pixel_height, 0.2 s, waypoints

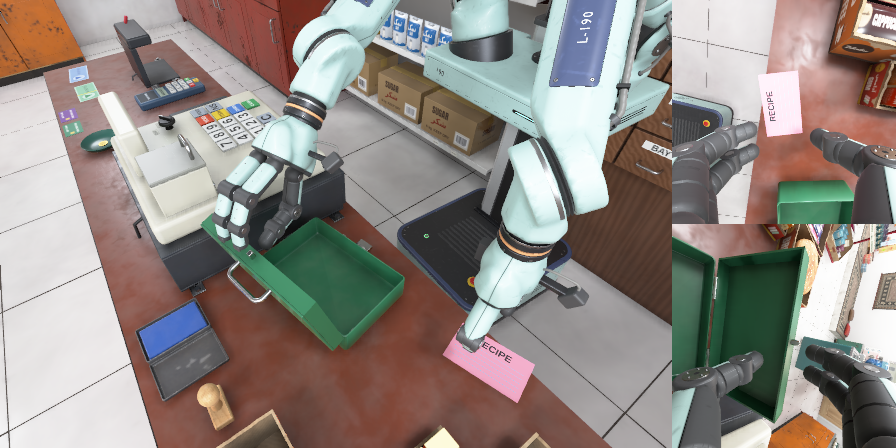R -144 403 376, -44 66 -61, -38 -75 -53, 54, tips 0 -39 177, 15 37 178, -15 37 178. L 199 526 292, -2 100 -1, -66 -2 -75, 65, tips 0 45 172, 15 -43 174, -15 -44 173. Camera 625, -4 72 69, 100 5 0

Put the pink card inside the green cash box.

R251234221500500500501t500500500i500500501m500500500 L482328076501495499501t500500500i500500500m500500500
